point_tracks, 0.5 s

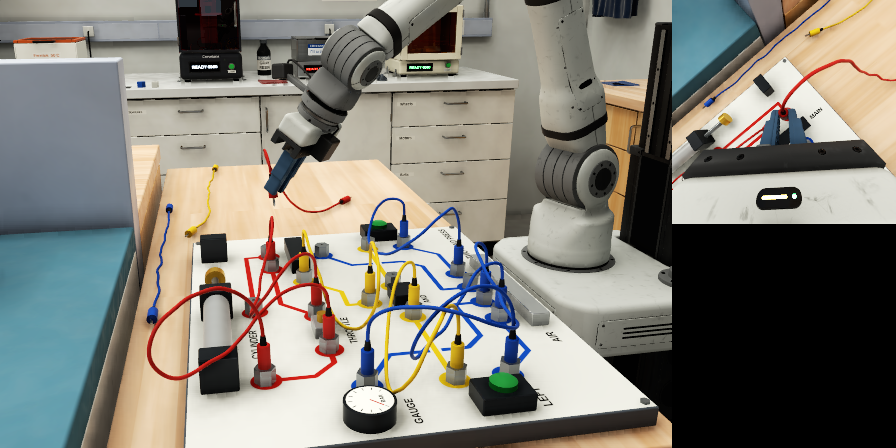R -90 -60 1025, -51 75 42, 41 -21 88, 12. Base. Camera 402, 0 -95 -31
0: (315.0, 118.5, 0.975)
1: (270.6, 185.0, 1.011)
2: (281.0, 181.5, 1.039)
base: (0.000, 0.000, 0.000)

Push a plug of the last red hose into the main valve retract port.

0: (316.6, 160.6, 0.989)
1: (268.1, 217.7, 1.033)
2: (273.6, 213.9, 1.051)
